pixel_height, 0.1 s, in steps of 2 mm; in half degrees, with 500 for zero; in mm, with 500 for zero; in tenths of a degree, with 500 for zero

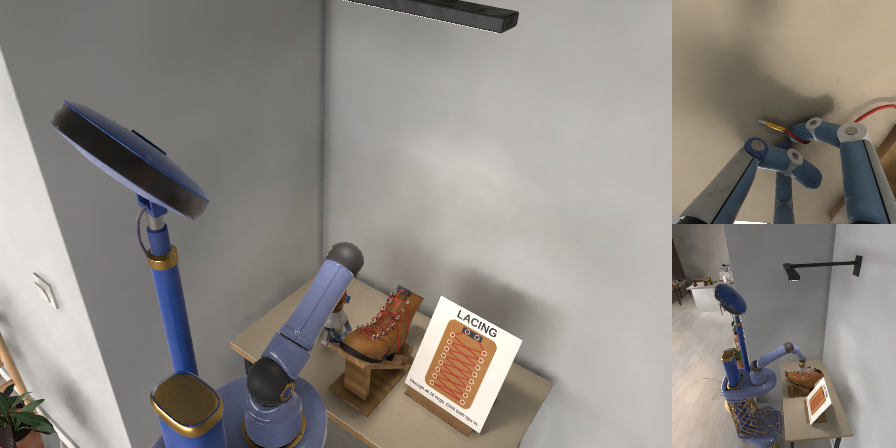R 21 1373 1280, 0 100 -2, 52 -1 -85, 21, tips 0 27 100, 13 7 132, -13 7 132. Base. Camera 2174, 1 57 82, 100 -2 0

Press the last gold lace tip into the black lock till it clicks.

R332339400500500500501t500501501i500500501m500500501 B500500500
